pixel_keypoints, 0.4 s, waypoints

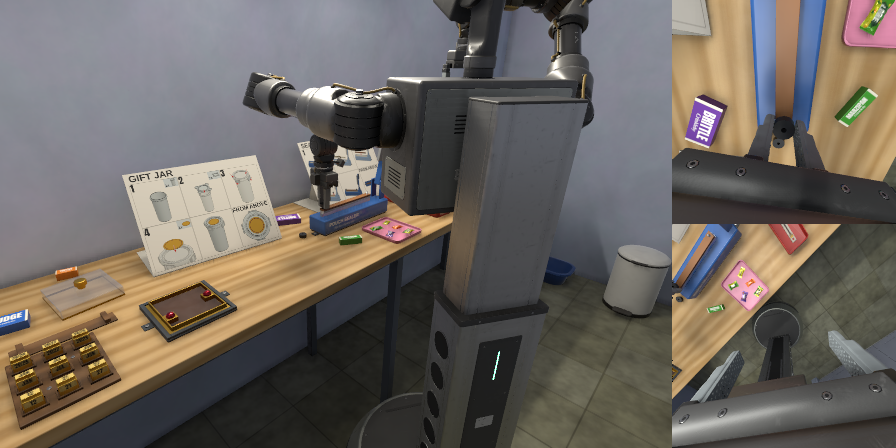R 381 -388 1147, -1 92 39, 97 -9 23, 110. L -42 -71 1344, -1 92 39, 55 33 -77, 26. Base. Camera 563, 1 -92 -39

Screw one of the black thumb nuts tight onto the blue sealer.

R631241500 L487419500486470507488467493 B500500500
